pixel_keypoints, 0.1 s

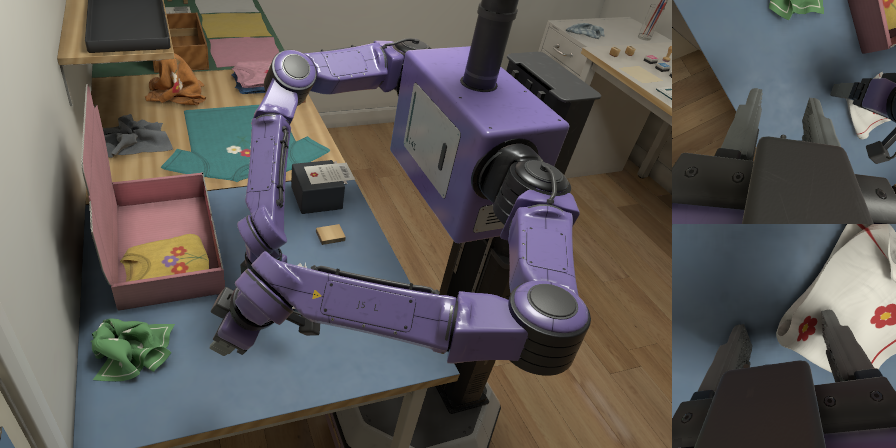R -144 170 1154, -5 74 67, 48 -56 67, 70. L -170 171 880, -43 43 80, 32 -75 58, 42. Base. Camera 896, 7 -76 -64

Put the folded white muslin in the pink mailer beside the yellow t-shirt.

R428562501417645501441602501 L415625500 B500500500
